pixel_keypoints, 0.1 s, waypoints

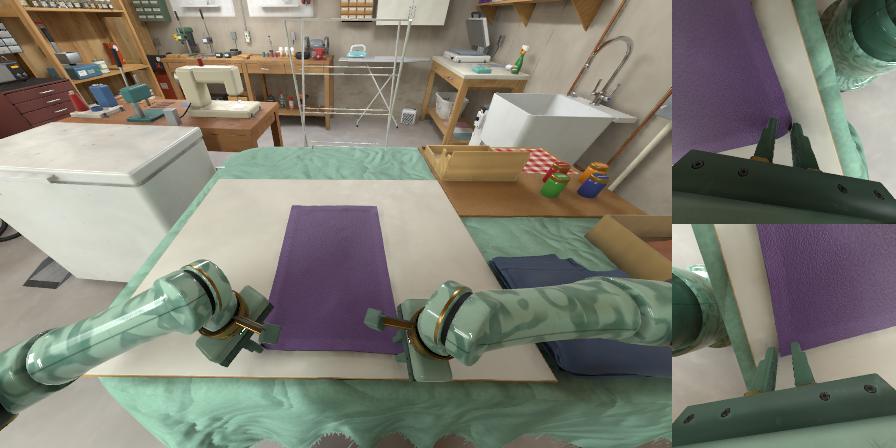R 123 236 438, -11 59 80, -2 -81 59, 20. L -144 226 451, 18 65 74, -55 69 -47, 20. Base. Head 0 42. Camera 1300, 0 -74 -67

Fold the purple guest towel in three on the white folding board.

R593664470568714454564676463 L384645459408699451423669461 B500500500 E498500
